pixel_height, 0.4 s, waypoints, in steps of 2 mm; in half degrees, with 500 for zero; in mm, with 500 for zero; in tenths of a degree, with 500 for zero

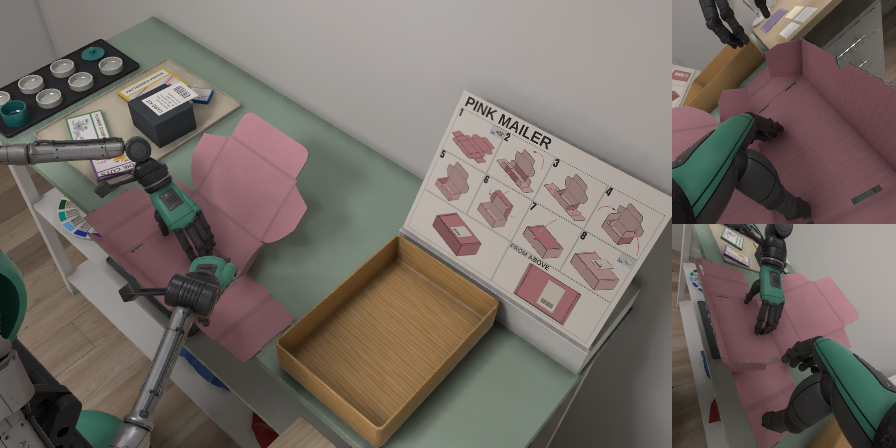R -227 1027 728, -1 99 10, 2 -10 99, 74, tips 15 4 125, 21 93 126, 4 94 125, -12 95 122, -27 94 107. L -324 1132 939, 2 100 -1, -70 3 71, 96, tips 16 10 123, 21 -106 124, 4 -106 125, -13 -107 122, -28 -104 102. Base. Camera 1947, 0 75 66, 100 0 0

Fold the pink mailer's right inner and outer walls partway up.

R221333443550494499477t500509500i500484500m500487500r500482500l500485502 L178247403501499503491t500498500i500500500m502512502r500500500 B500499500
